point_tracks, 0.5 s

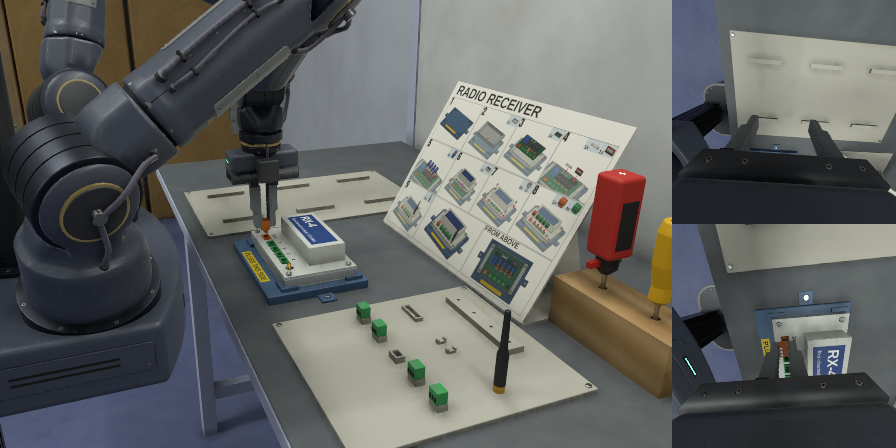R -121 -8 1055, 0 93 37, 93 -13 35, 13. L -159 -194 1241, 0 93 37, 93 -14 34, 72. Base. Camera 443, 0 -93 -37
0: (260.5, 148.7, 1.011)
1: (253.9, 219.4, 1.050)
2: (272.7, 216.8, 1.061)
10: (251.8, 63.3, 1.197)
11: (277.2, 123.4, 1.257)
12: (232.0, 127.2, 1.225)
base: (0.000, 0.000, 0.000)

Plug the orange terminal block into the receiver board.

0: (261.3, 152.8, 1.013)
1: (258.4, 222.6, 1.053)
2: (269.8, 221.0, 1.060)
10: (251.8, 63.3, 1.197)
11: (277.1, 123.4, 1.257)
12: (231.9, 127.2, 1.225)
